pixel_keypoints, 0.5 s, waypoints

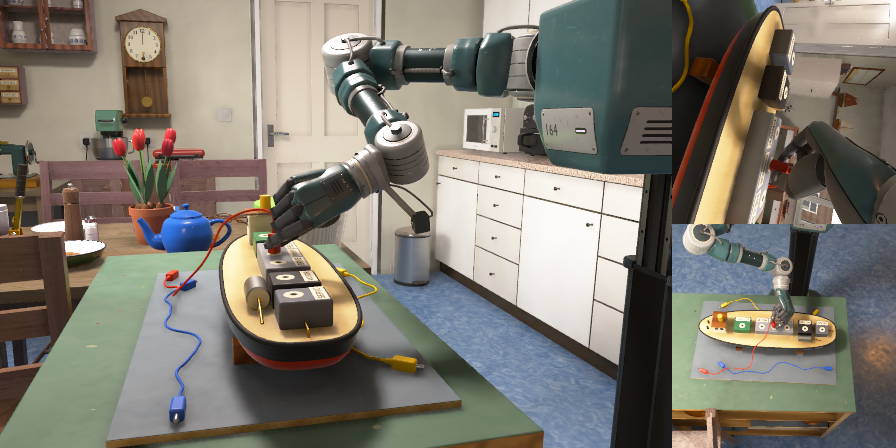R -85 24 807, -73 51 46, -45 14 -88, 5, tips 17 32 124, 16 60 126, 6 45 62, -10 43 56, -22 42 51. Camera 1136, 0 -98 -19

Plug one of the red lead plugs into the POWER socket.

R501458501447522506434528496t499495500i500506500m500499507r500499505l501498505
